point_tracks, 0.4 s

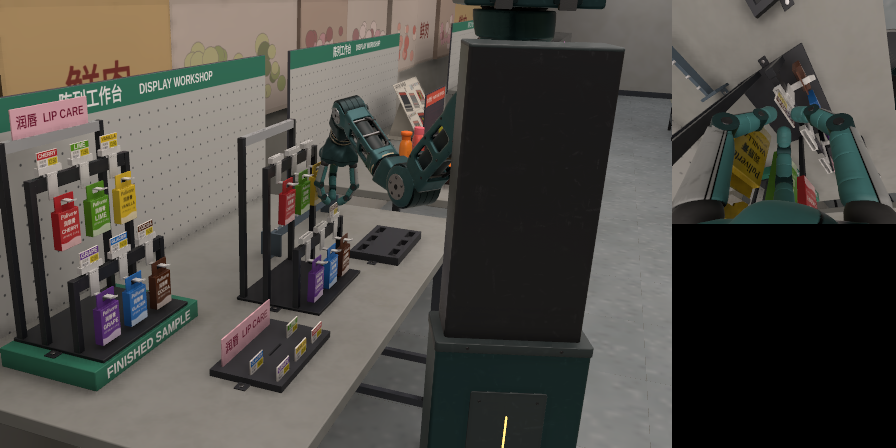R -6 -64 1733, -12 92 36, 14 38 -92, 20, tips 0 -19 152, 16 9 152, -16 9 152. Base. Camera 700, 3 -95 -32
0: (338.2, 149.8, 1.689)
1: (331.4, 194.0, 1.751)
2: (333.6, 199.7, 1.715)
3: (0.000, -0.019, 0.152)
4: (0.016, 0.009, 0.152)
5: (-0.016, 0.009, 0.152)
base: (0.000, 0.000, 0.000)

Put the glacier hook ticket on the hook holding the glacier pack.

0: (347.1, 155.7, 1.626)
1: (338.3, 201.5, 1.686)
2: (340.7, 207.6, 1.648)
4: (0.017, 0.009, 0.152)
5: (-0.017, 0.009, 0.152)
